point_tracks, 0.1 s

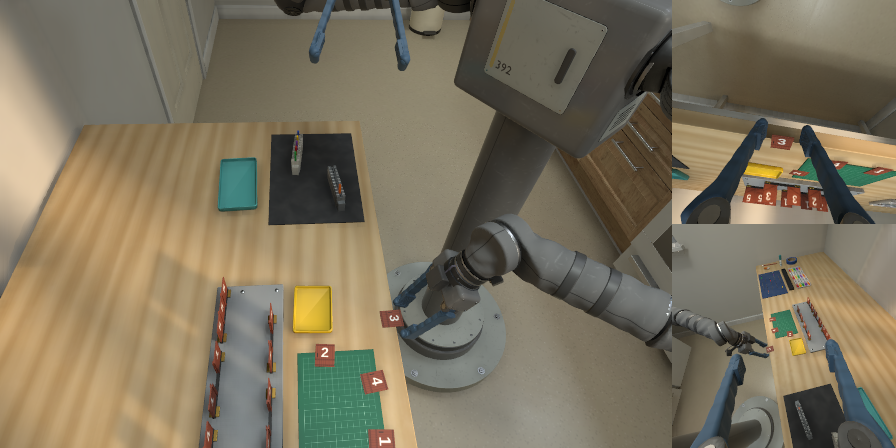R 36 -260 663, -7 100 -2, -100 -7 -3, 124. L 137 179 825, -50 59 63, 11 77 -63, 52. Camera 749, 4 -64 -77
0: (363.8, -19.4, 0.666)
1: (404.0, 60.0, 0.665)
2: (312.2, 52.2, 0.661)
10: (447.0, 284.6, 0.749)
11: (409.8, 332.6, 0.802)
12: (402.0, 299.2, 0.847)

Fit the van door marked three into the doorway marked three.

0: (363.8, -19.5, 0.666)
1: (404.0, 60.0, 0.665)
2: (312.2, 52.1, 0.661)
10: (446.9, 284.8, 0.750)
11: (408.5, 327.3, 0.811)
12: (403.1, 304.2, 0.842)
